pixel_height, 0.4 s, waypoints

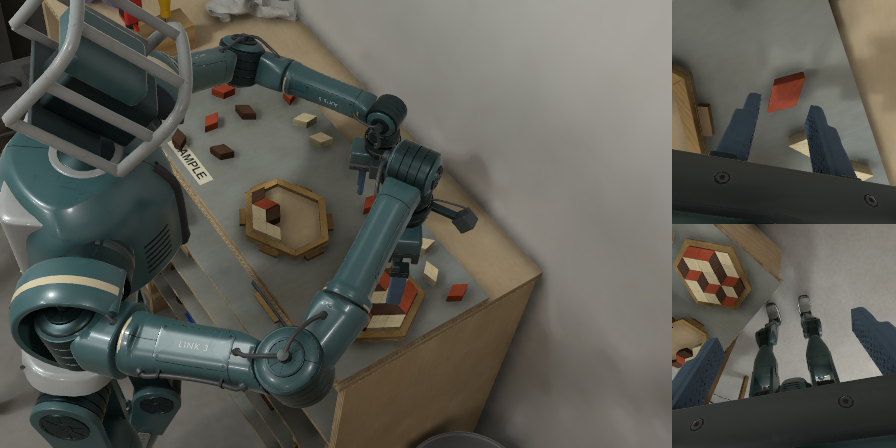R 178 1131 853, 0 100 0, -3 0 -100, 110. L 196 1458 1283, -1 100 0, 100 1 -10, 40. Base. Camera 1527, 6 77 63, 100 -8 0

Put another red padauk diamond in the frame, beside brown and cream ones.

R393262396 L371198040500502500500 B500500500
